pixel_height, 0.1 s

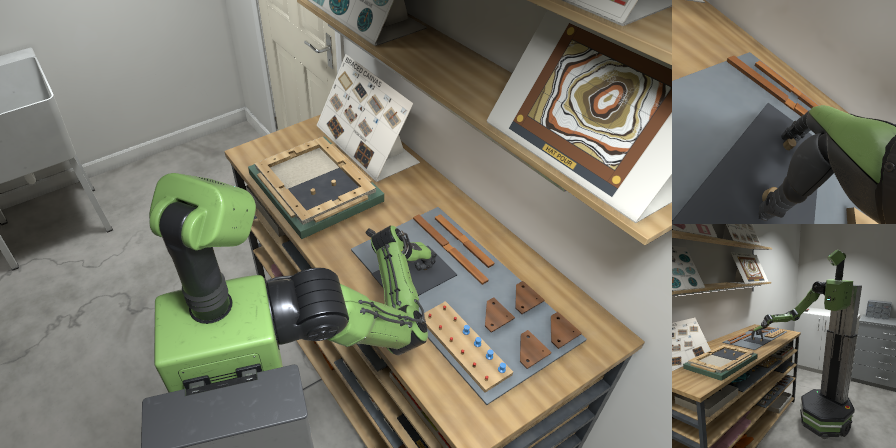R 154 1265 1097, 0 100 0, 85 0 53, 90, tips 15 -5 125, 23 99 127, 6 101 125, -10 40 65. Base. Camera 1294, -4 70 72, 100 6 0

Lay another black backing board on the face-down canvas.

R413267038500500499484t500513502i500499500m500493500r500500497 B500500500
